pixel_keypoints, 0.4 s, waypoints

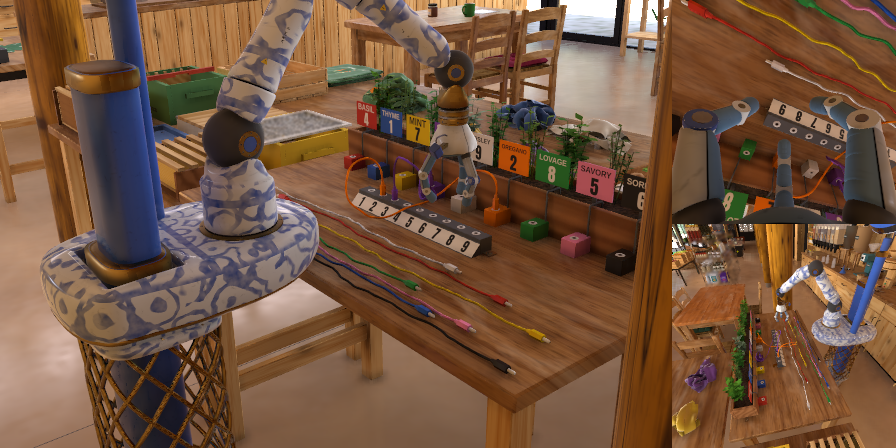R 238 -61 1524, 5 93 36, -50 -29 82, 66, tips 0 -41 147, 36 21 147, -35 21 146. Base. Camera 1505, -4 -92 -38

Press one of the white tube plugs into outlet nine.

R618433505632523508604508502t500500500i500500500m500500500 B500500500
